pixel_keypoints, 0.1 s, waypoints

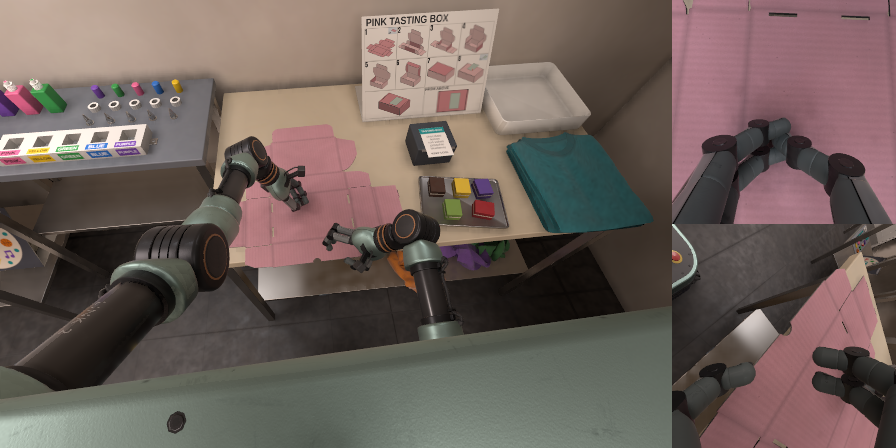R 3 73 760, -65 26 71, -65 -67 -35, 45, tips 0 -32 130, 12 30 130, -12 30 130. L -98 -61 869, 43 38 82, 13 87 -47, 0, tips 0 -2 142, 12 -2 144, -12 0 142. Base. Camera 747, 0 -49 -87

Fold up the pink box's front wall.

R535526507510555507491527504t500499500i500500500m500500500 L440442509465479504465466509t500479486i500517491m500514494 B501500500
